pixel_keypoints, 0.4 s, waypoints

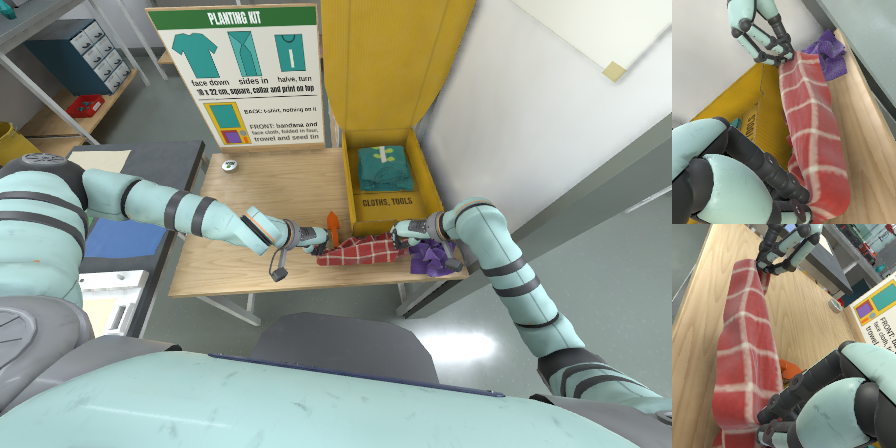R 162 53 593, -5 51 86, -89 -42 20, 0, tips 13 33 105, 19 42 105, 3 42 105. L -43 69 585, 6 50 86, -88 43 -19, 0, tips 12 -31 105, 18 -41 105, 4 -40 105. Base. Head 7 55. Camera 1442, -1 -53 -85

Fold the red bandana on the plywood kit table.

R581473441566517453559511453t501513496i498492497m500497499 L466484440474525453481520453t502488496i499508497m500503498 B500500500
